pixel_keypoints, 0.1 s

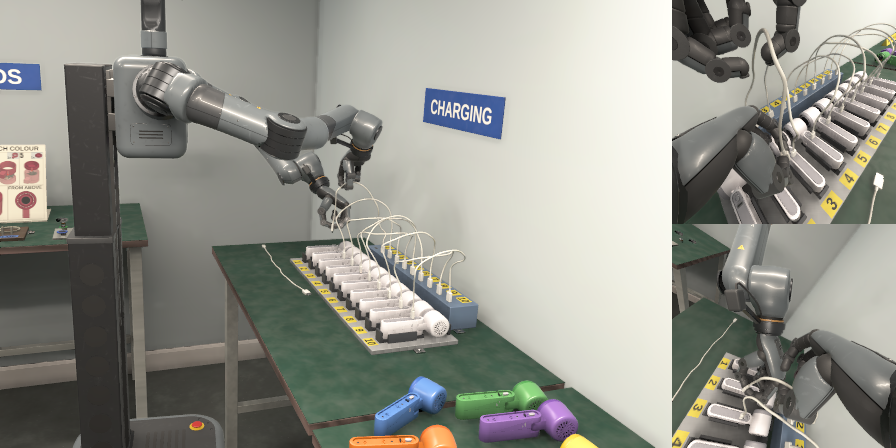R 28 -101 1822, -12 97 22, -15 -24 96, 6, tips 17 31 107, 25 62 109, 6 44 75, -13 40 66. L -5 16 1850, -12 97 -22, -99 -12 2, 0, tips 17 -34 108, 24 -51 109, 6 -44 65, -13 -41 58. Base. Camera 627, 5 -97 -25

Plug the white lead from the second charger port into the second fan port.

R514374481509438479508434484t500500500i500500500m500500500r500500500 L500452506495510505501510507t503486493i499513491m500500500r500500500 B500500500
